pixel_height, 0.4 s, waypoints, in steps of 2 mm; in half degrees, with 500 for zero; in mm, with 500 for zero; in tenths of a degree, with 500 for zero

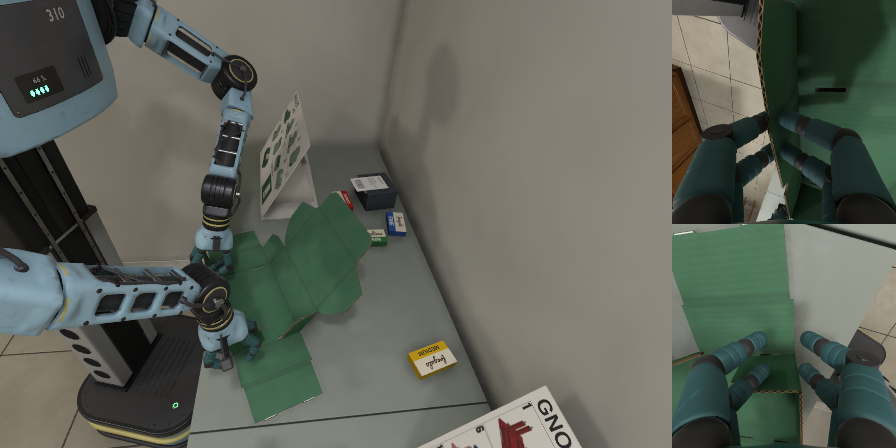R -151 666 347, 12 99 5, -92 13 -37, 30, tips 19 -23 131, 19 23 131, -19 23 131, -19 -23 131. L -259 668 551, -16 94 -30, 91 26 31, 0, tips 19 2 124, 19 -9 128, -19 -9 127, -19 3 124. Base. Camera 1524, 5 66 75, 100 -8 0

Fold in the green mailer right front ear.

R235344429501491497504t500498500i500502500m500502500r500497500 L209273428498501500500t500489494i500531476m500530477r500476484 B500500500
